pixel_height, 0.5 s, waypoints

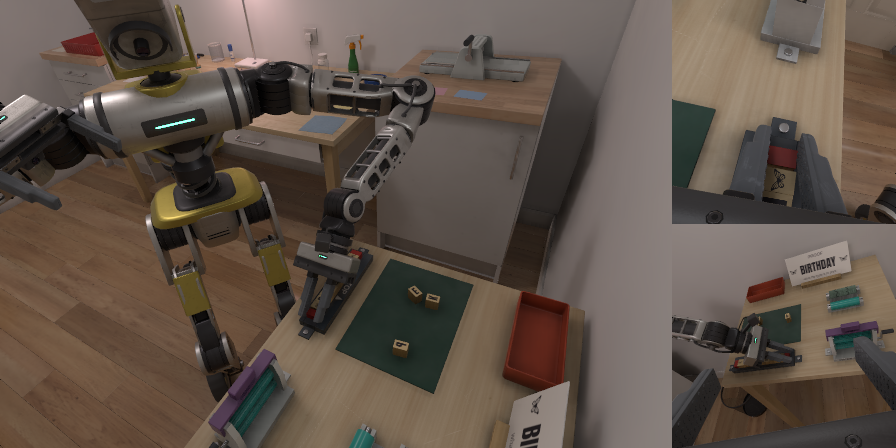R -365 244 447, 86 46 -21, -32 15 -94, 110. L -93 573 441, -35 69 -63, -88 0 48, 23. Base. Camera 605, -5 64 77, 100 8 0

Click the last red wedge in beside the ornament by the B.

R082168361 L310311034501501500515 B500500500
